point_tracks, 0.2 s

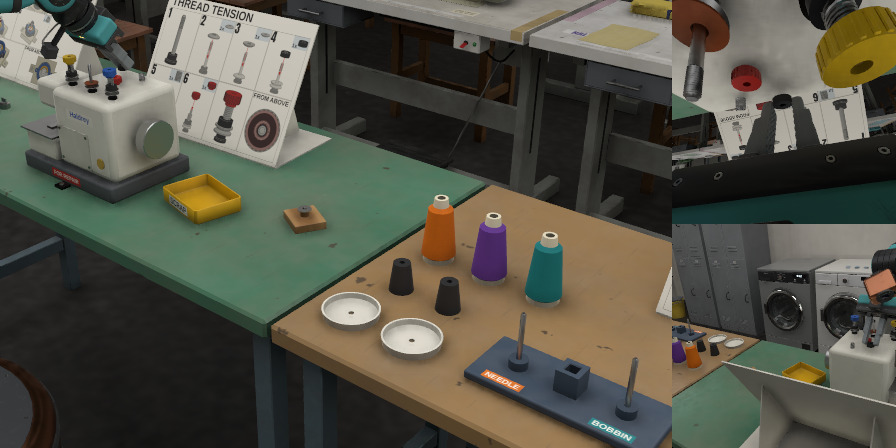R -418 -318 1852, 40 47 79, -77 -30 57, 20. Camera 819, 0 -88 -47
0: (83.5, 21.2, 1.757)
1: (127.5, 62.2, 1.841)
2: (114.5, 58.1, 1.863)

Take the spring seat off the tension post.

0: (85.6, 28.2, 1.768)
1: (126.1, 67.3, 1.857)
2: (119.6, 65.2, 1.869)
